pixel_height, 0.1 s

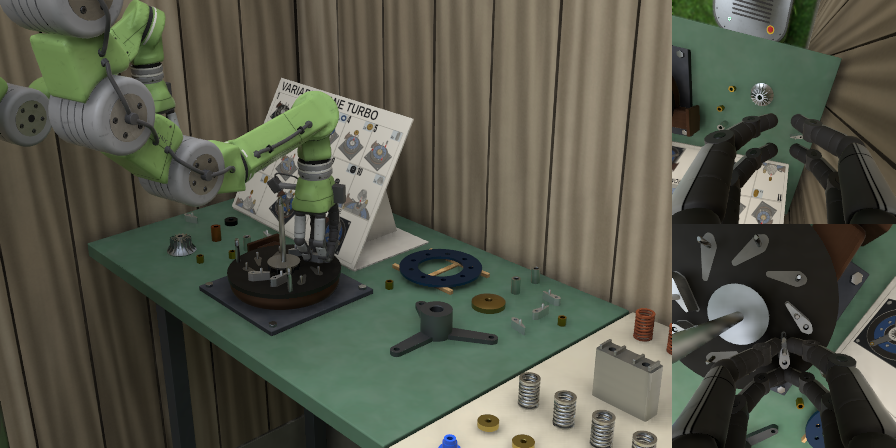R -53 708 1510, 0 100 0, 35 0 94, 2, tips 18 -8 147, 18 9 147, -18 6 146, -18 -6 146. L -367 587 1722, 0 100 0, -77 0 64, 13, tips 18 14 147, 18 -15 147, -18 -14 146, -18 14 147. Base. Camera 773, -1 40 92, 100 3 0

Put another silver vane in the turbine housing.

R318252065500500500502t500499500i500501500m500502500r500499500 L156154187t500500500i500500500m500500500r500500500
